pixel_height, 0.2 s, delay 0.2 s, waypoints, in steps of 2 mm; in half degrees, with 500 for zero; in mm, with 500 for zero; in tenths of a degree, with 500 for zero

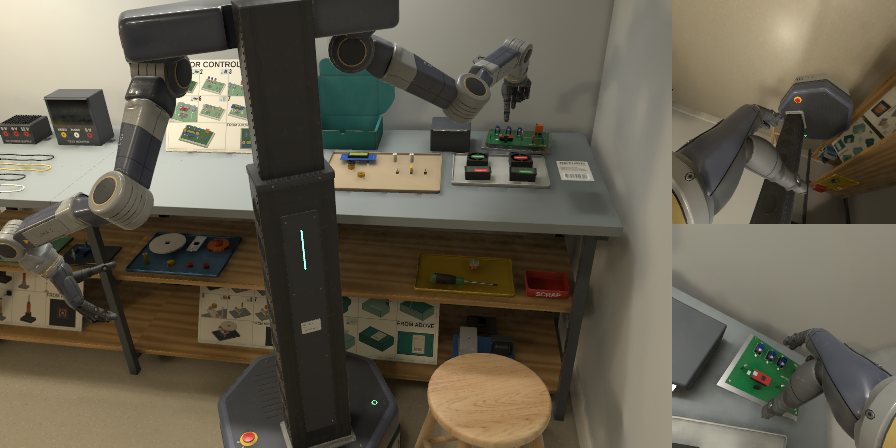R 483 630 1725, 1 100 0, 34 0 94, 96, tips 15 -12 123, 24 106 124, 7 106 125, -10 40 66, -21 39 59. L -576 797 1131, 77 38 52, 7 -85 52, 96, tips 15 12 123, 21 -106 124, 4 -106 125, -13 -107 122, -28 -104 102. Base. Camera 1545, -3 50 87, 100 6 0

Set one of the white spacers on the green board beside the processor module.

R496110460500513500470t500522502i500480501m500480500r500500500l500500500 L110289374500500501500 B500500500
